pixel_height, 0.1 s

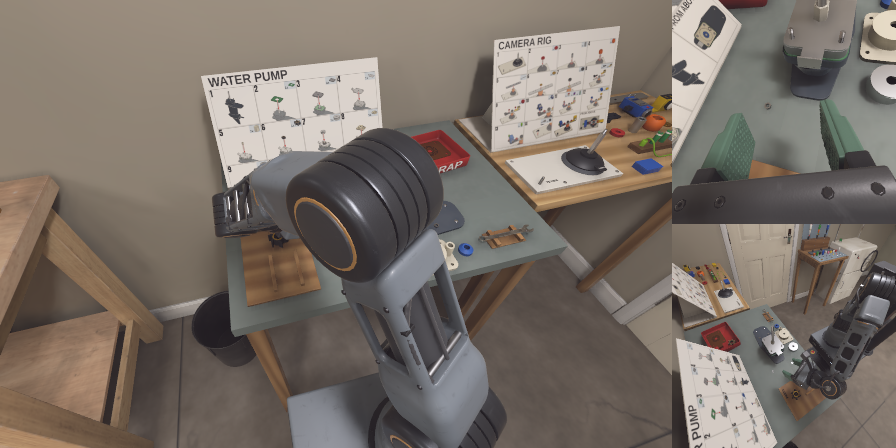R -36 489 463, 70 50 50, 58 -1 -81, 62. Base. Head -14 49. Camera 590, 0 75 66, 100 0 0

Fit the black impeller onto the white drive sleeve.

R289223083500480501500 B500500500
